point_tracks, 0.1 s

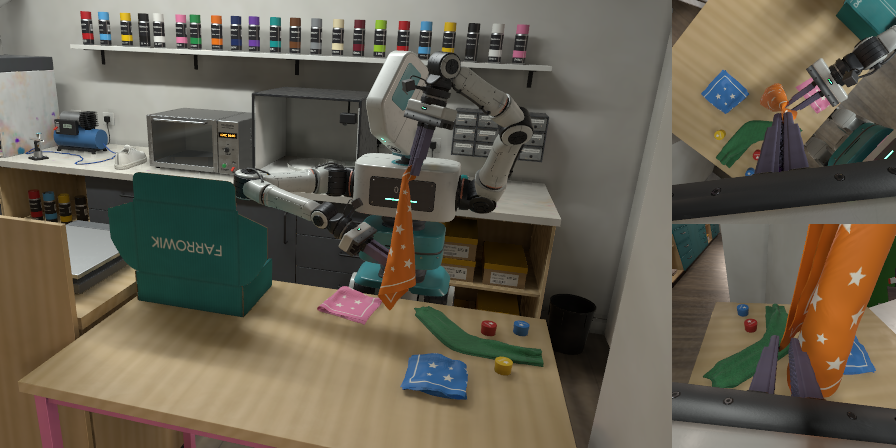R 175 117 1462, 80 55 -25, -45 27 -85, 15. L 194 -135 1351, -24 94 25, -56 -35 75, 2. Base. Camera 747, 4 -95 -32
0: (363.6, 241.7, 1.492)
1: (401.9, 264.2, 1.477)
2: (397.4, 268.6, 1.447)
10: (426.5, 121.7, 1.321)
11: (409.9, 167.9, 1.360)
12: (415.8, 170.3, 1.343)
base: (0.000, 0.000, 0.000)

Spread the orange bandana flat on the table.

0: (363.5, 241.1, 1.492)
1: (401.9, 263.6, 1.476)
2: (397.3, 268.0, 1.446)
10: (426.3, 121.2, 1.321)
11: (410.0, 167.5, 1.359)
12: (415.3, 169.6, 1.344)
